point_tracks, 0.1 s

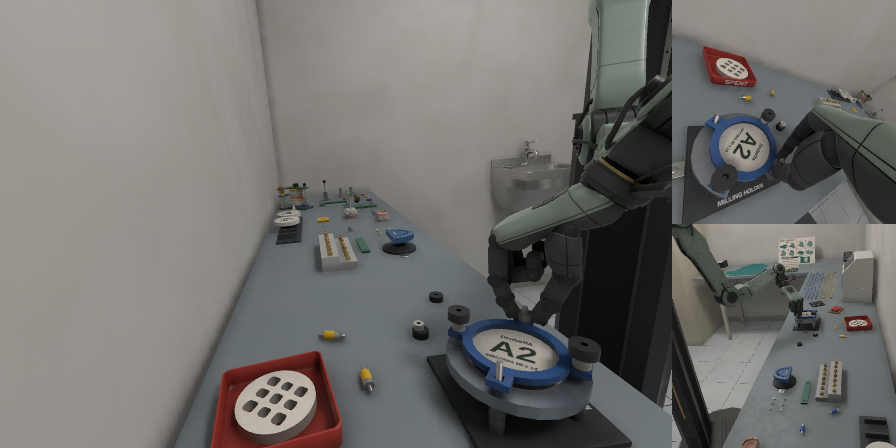R 247 109 409, 8 96 25, -77 -10 64, 1, tips 20 42 149, 21 71 150, 8 54 75, -14 52 67. Camera 317, -8 -96 -25
0: (532.1, 217.2, 0.379)
1: (535.0, 309.2, 0.402)
2: (516.1, 304.8, 0.416)
3: (0.020, 0.042, 0.149)
4: (0.021, 0.071, 0.150)
5: (0.008, 0.054, 0.075)
6: (-0.014, 0.052, 0.067)

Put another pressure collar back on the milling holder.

0: (532.2, 217.0, 0.379)
1: (534.5, 309.0, 0.403)
2: (516.8, 304.9, 0.415)
3: (0.021, 0.047, 0.148)
4: (0.022, 0.066, 0.149)
